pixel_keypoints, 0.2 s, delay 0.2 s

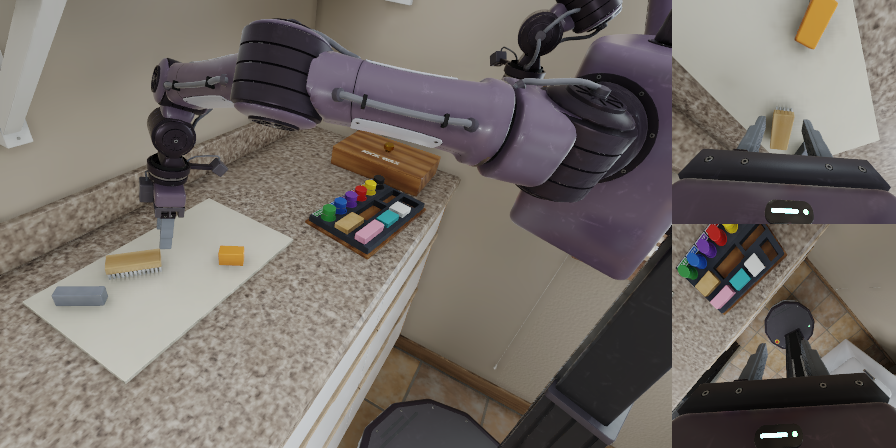R 322 -161 778, -13 80 59, 94 -9 32, 48. L -330 17 734, -29 82 50, 41 58 -70, 52. Base. Camera 577, 13 -80 -59

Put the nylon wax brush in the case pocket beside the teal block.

R680292501643381501670380501 L299445477296545479298510482
